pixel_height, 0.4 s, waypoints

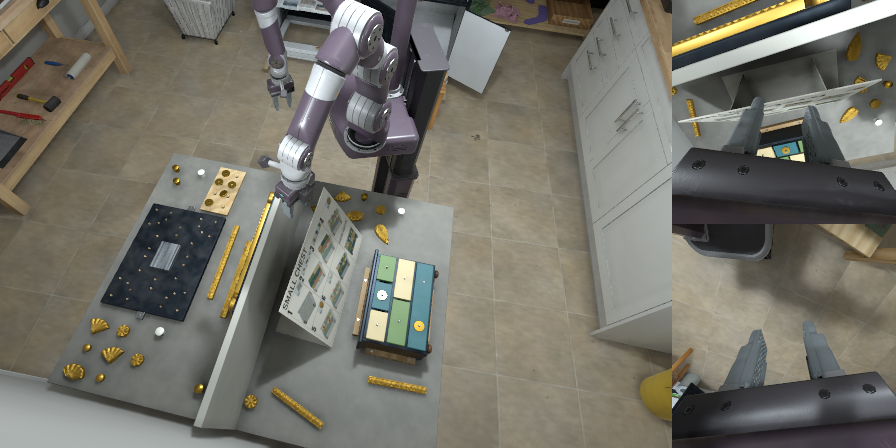R -186 1106 1175, -1 100 0, -91 -1 -41, 43. L -85 858 534, -7 100 0, 64 4 77, 44. Base. Camera 1255, 2 87 49, 100 -3 0

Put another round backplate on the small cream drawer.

R282104149 L258178380498553498500 B500500500
